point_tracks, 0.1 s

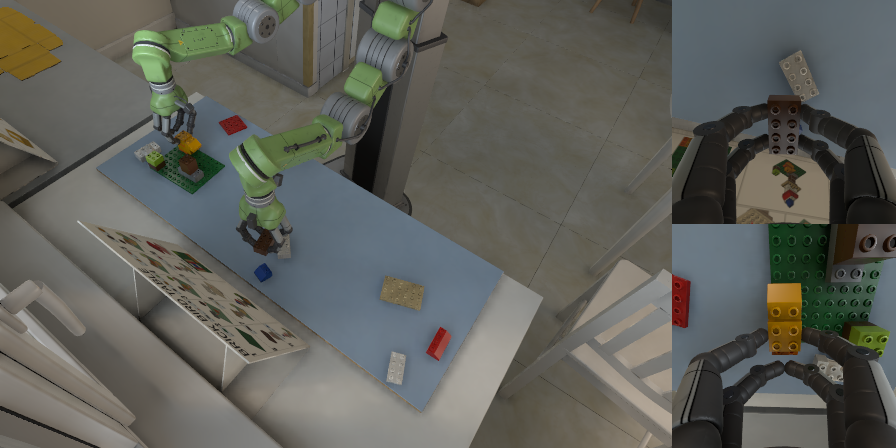R -439 -255 1202, -5 59 81, -54 66 -51, 30, tips 19 -22 146, 18 24 146, -18 8 141, -18 -7 141. L -160 35 982, -6 59 81, 93 33 -18, 25, tips 19 20 145, 18 -21 146, -18 -20 146, -18 20 146. Base. Camera 919, 6 -58 -81
0: (166.2, 96.1, 1.105)
1: (184.2, 126.6, 1.215)
2: (171.0, 136.6, 1.189)
3: (0.019, -0.022, 0.146)
4: (0.018, 0.024, 0.146)
5: (-0.018, 0.008, 0.141)
6: (-0.018, -0.007, 0.141)
10: (260.5, 205.4, 0.885)
11: (273.7, 241.5, 0.978)
12: (256.1, 234.9, 0.986)
13: (0.019, 0.020, 0.145)
14: (0.018, -0.021, 0.146)
15: (-0.018, -0.020, 0.146)
16: (-0.018, 0.020, 0.146)
base: (0.000, 0.000, 0.000)

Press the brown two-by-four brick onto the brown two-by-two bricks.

0: (166.3, 96.3, 1.105)
1: (185.7, 125.6, 1.218)
2: (169.3, 138.0, 1.186)
3: (0.019, -0.030, 0.146)
4: (0.018, 0.031, 0.146)
5: (-0.018, 0.023, 0.144)
6: (-0.018, -0.023, 0.144)
10: (241.7, 184.6, 0.902)
11: (252.0, 222.1, 0.994)
12: (243.9, 214.5, 1.005)
13: (0.018, -0.009, 0.130)
14: (0.018, 0.021, 0.122)
15: (-0.018, 0.021, 0.121)
16: (-0.018, -0.022, 0.121)
